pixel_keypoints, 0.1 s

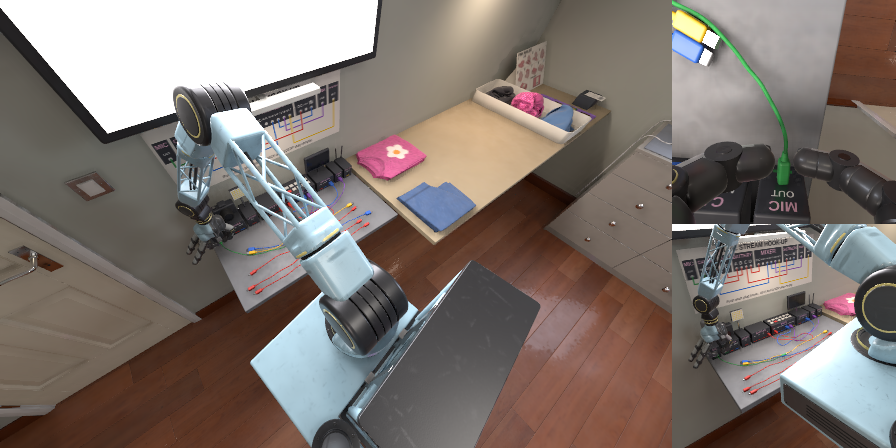R -509 84 1088, -2 58 82, -78 50 -38, 14, tips 0 -19 158, 30 123 159, 0 17 160, -30 125 157. Base. Camera 993, 0 -59 -81

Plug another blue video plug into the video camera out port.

R384501492399520495388528491t500490500i500502498m500510500r500500500 B500500500
